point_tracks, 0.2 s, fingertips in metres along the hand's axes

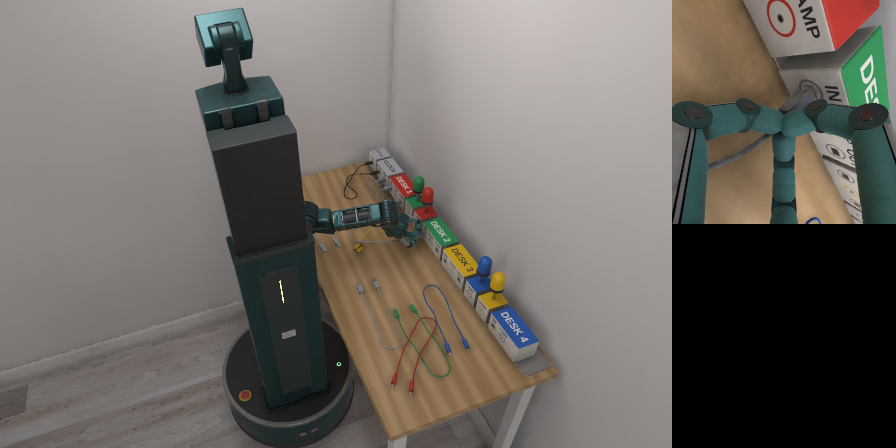R 281 43 1808, 70 37 61, 63 8 -77, 0, tips 0 -9 137, 5 3 135, -9 5 137. Base. Camera 1287, -4 -74 -67
0: (392.9, 222.4, 1.735)
1: (412.1, 234.8, 1.816)
2: (416.4, 235.4, 1.800)
3 thumb: (0.000, -0.009, 0.137)
4 index: (0.005, 0.003, 0.135)
5 middle: (-0.009, 0.005, 0.137)
base: (0.000, 0.000, 0.000)

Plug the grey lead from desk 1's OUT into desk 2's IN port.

0: (393.2, 222.2, 1.735)
1: (410.4, 234.3, 1.823)
2: (418.9, 235.5, 1.792)
3 thumb: (0.000, 0.014, 0.117)
4 index: (-0.018, -0.011, 0.108)
5 middle: (0.018, -0.011, 0.106)
